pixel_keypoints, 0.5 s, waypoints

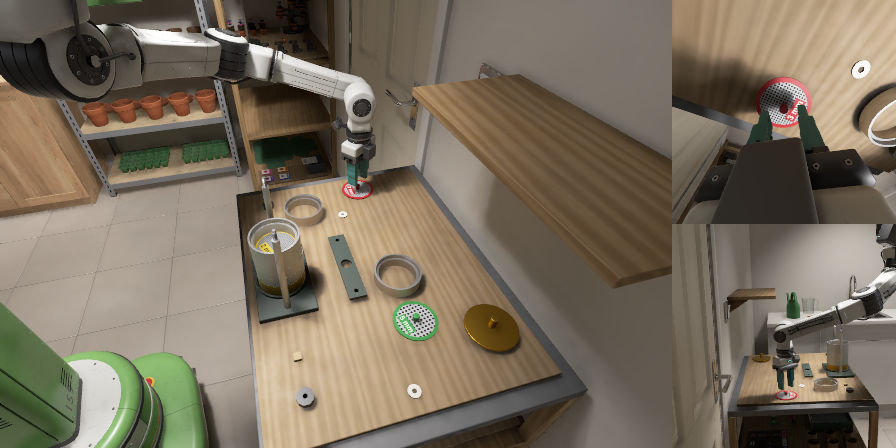R 63 -135 1038, 1 74 67, -62 53 -57, 38. Base. Camera 658, -2 -74 -67

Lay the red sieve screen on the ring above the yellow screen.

R522386519 B500500500
